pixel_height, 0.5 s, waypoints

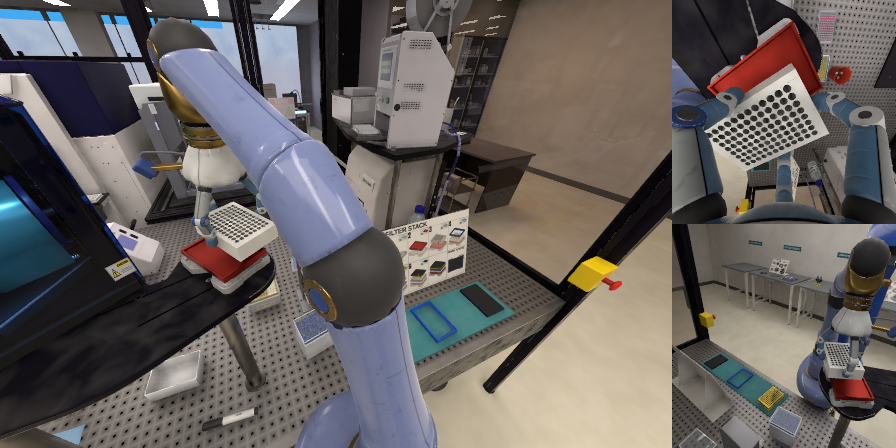R -208 237 361, -10 99 7, 9 -6 99, 86, tips 0 -57 146, 37 21 146, -45 27 147. Base. Camera 765, 0 57 83, 100 0 0

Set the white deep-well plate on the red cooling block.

R212227513499499498485t500522498i488490497m520480495 B500500500
